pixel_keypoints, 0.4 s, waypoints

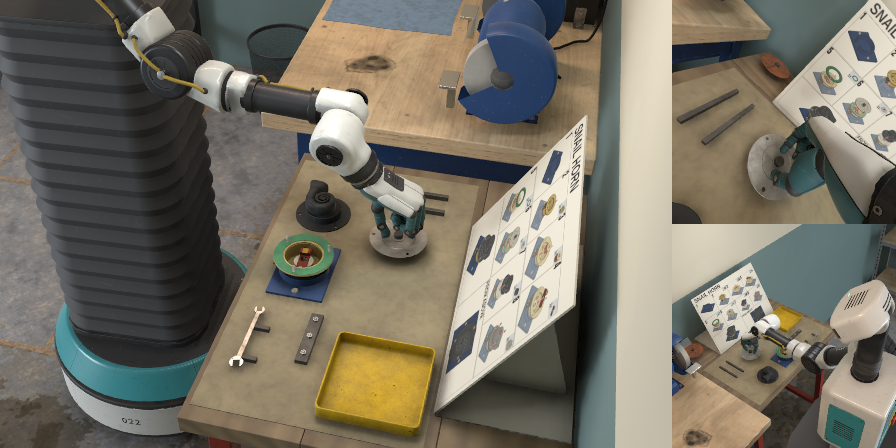R 108 12 1480, 1 76 65, 100 4 -6, 16, tips 15 25 124, 16 68 126, 6 43 75, -10 40 66, -21 39 60. Base. Camera 1010, 0 -76 -65

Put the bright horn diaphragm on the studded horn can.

R564427501554509501569511501t500507500i500492500m500500500r500501500l500500500 B500500500
